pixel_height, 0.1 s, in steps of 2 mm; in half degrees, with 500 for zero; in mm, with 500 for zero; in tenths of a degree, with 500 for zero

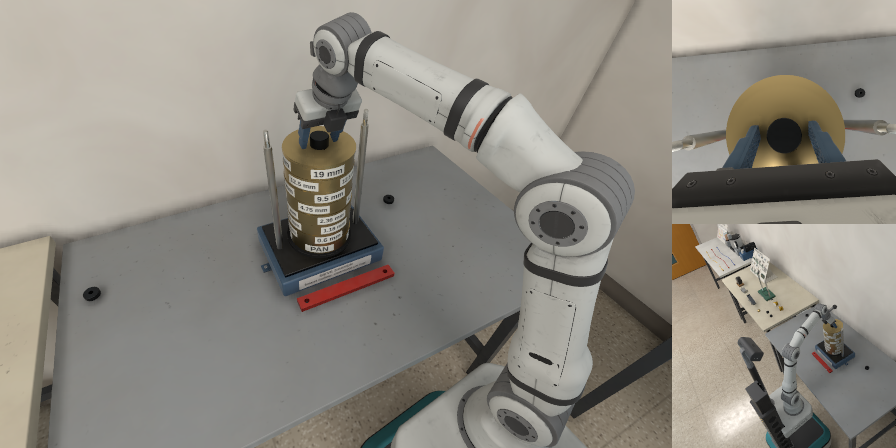R -23 379 631, -17 92 36, 90 0 44, 60. Base. Camera 1489, 2 70 71, 100 -3 0

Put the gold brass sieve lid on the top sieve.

R322129567500497500486
